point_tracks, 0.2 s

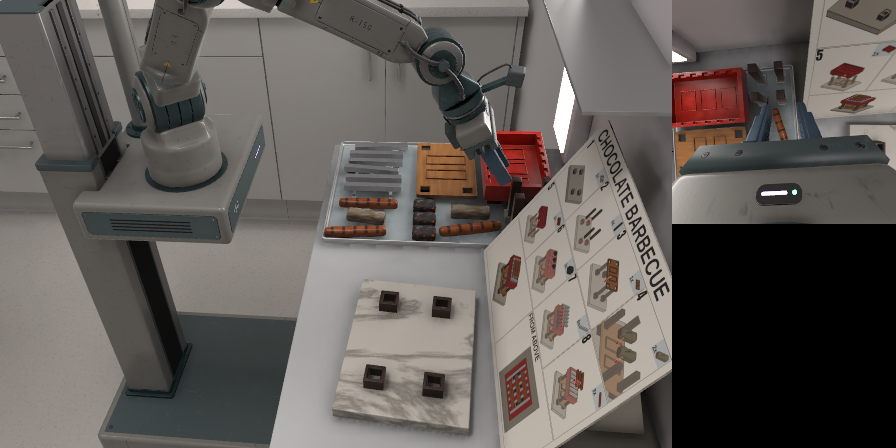R 266 -88 1041, 55 69 48, -12 63 -76, 34. Base. Camera 1637, -5 -77 -63
0: (467.5, 110.7, 0.984)
1: (499.7, 158.8, 1.062)
2: (502.3, 177.9, 1.021)
base: (0.000, 0.000, 0.000)

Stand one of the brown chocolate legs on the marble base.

0: (469.5, 115.4, 0.989)
1: (501.4, 162.9, 1.068)
2: (504.1, 182.1, 1.026)
